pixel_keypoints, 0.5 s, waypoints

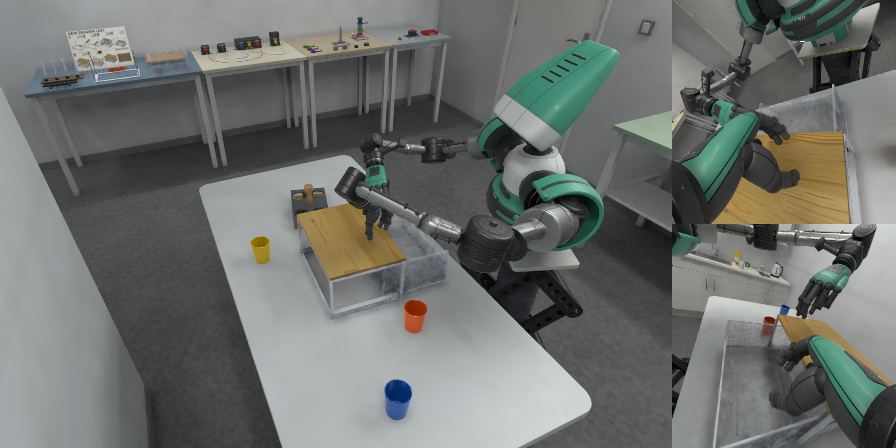R 168 -56 1377, 31 91 28, -21 35 -91, 40, tips 15 19 124, 24 74 125, 6 74 125, -10 41 66, -22 39 59. L 113 17 1185, 2 80 59, -61 48 -63, 48, tips 15 -15 124, 24 -79 126, 6 -78 125, -10 -40 66, -22 -39 60. Base. Camera 930, -2 -81 -59

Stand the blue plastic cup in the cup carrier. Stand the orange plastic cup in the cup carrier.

R540420501552468498550476504t500500500i500501501m500500500r500500500l501500500 L541453501534515503545500499t500499500i500500500m500500500r500500500l500500500 B475548511
